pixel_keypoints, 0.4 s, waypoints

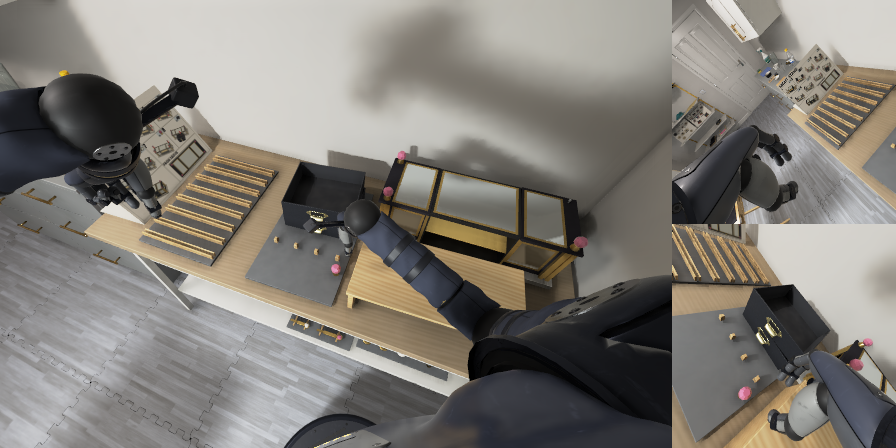R 27 52 799, 2 70 71, -12 -71 70, 42, tips 15 18 124, 24 75 125, 6 75 125, -10 40 66, -21 40 59. L -297 -31 472, 0 62 78, 82 45 -35, 29, tips 15 -25 124, 24 -68 125, 7 -69 125, -10 -40 66, -21 -39 60. Base. Head -25 52. Camera 827, 0 -62 -79

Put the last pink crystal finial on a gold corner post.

R498504569502561565497535560t499501500i500499500m500499500r500500500l500500500 L263372500320480498300458502t500500500i500500500m500500500r500501499l500500500 B500500501
